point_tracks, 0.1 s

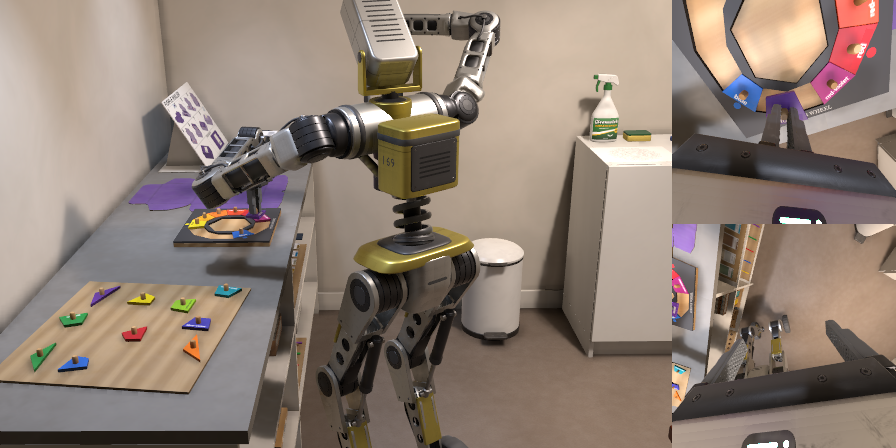R 141 -379 2265, 3 94 35, 83 -22 51, 110. L -232 -43 2194, 3 94 34, 62 -29 73, 11. Base. Camera 794, -3 -94 -35
0: (382.3, 54.2, 2.223)
1: (364.9, 98.1, 2.231)
2: (399.9, 92.3, 2.298)
10: (251.5, 167.6, 2.152)
11: (258.0, 206.4, 2.205)
12: (250.6, 209.3, 2.182)
base: (0.000, 0.000, 0.000)

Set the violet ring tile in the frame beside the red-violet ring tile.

0: (382.3, 54.2, 2.223)
1: (364.9, 98.1, 2.231)
2: (399.9, 92.4, 2.298)
10: (256.6, 167.0, 2.175)
11: (261.3, 205.7, 2.225)
12: (257.3, 207.8, 2.209)
